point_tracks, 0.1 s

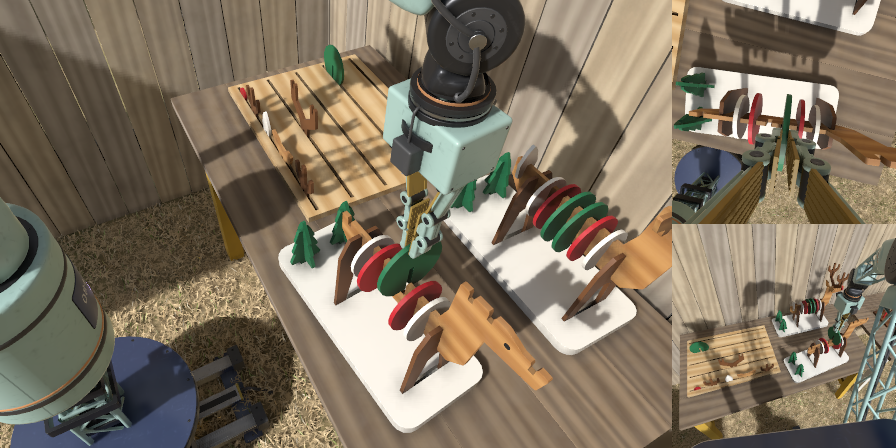R 118 22 707, -2 64 77, 55 65 -53, 7. Base. Camera 875, 1 -65 -76
0: (429.7, 179.3, 0.616)
1: (410.1, 231.7, 0.715)
2: (421.8, 243.9, 0.700)
base: (0.000, 0.000, 0.000)

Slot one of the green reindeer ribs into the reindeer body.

0: (426.6, 190.2, 0.631)
1: (409.4, 241.6, 0.728)
2: (417.9, 250.6, 0.717)
